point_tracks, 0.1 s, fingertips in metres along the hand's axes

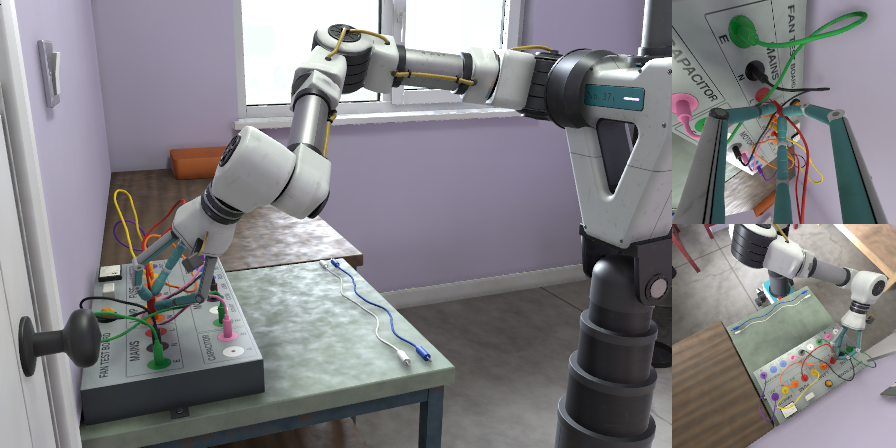R -278 105 886, -60 62 50, -67 -74 11, 10, tips 0 -20 200, 7 0 196, -7 0 196. Base. Camera 474, -1 -96 -29
0: (188.6, 244.9, 0.825)
1: (156.8, 300.0, 0.884)
2: (144.4, 285.3, 0.887)
3 thumb: (0.000, -0.020, 0.200)
4 index: (0.007, 0.000, 0.196)
5 middle: (-0.007, 0.000, 0.196)
base: (0.000, 0.000, 0.000)

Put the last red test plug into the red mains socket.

0: (190.7, 249.9, 0.830)
1: (159.4, 305.1, 0.889)
2: (146.0, 289.2, 0.892)
4 index: (-0.008, -0.001, 0.191)
5 middle: (0.008, -0.001, 0.191)
